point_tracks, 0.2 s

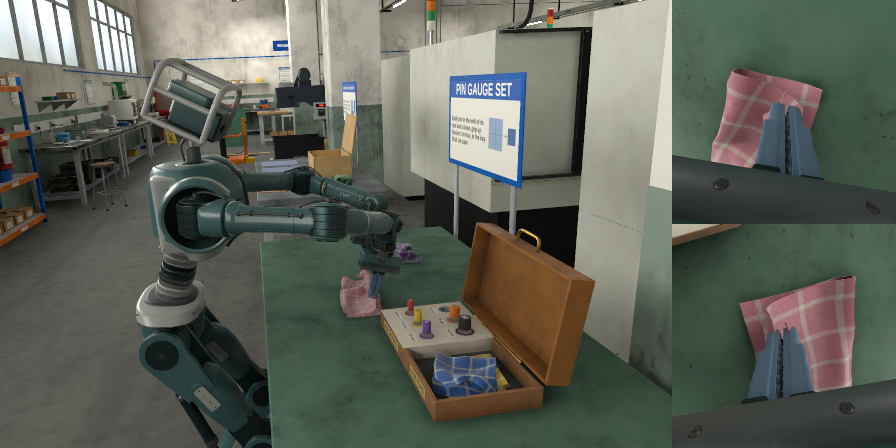R 105 196 1485, -19 96 23, -97 -15 -16, 2. L 87 135 1710, -20 95 22, 97 16 15, 2. Base. Camera 634, -5 -96 -26
0: (380.9, 252.4, 1.458)
1: (375.9, 293.0, 1.487)
2: (368.3, 292.0, 1.483)
10: (369.6, 229.2, 1.683)
11: (365.1, 264.9, 1.711)
12: (358.6, 263.9, 1.708)
base: (0.000, 0.000, 0.000)

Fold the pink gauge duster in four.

0: (384.9, 255.9, 1.462)
1: (378.3, 296.3, 1.489)
2: (371.4, 295.1, 1.486)
10: (373.4, 232.3, 1.686)
11: (367.6, 267.8, 1.714)
12: (361.7, 266.7, 1.711)
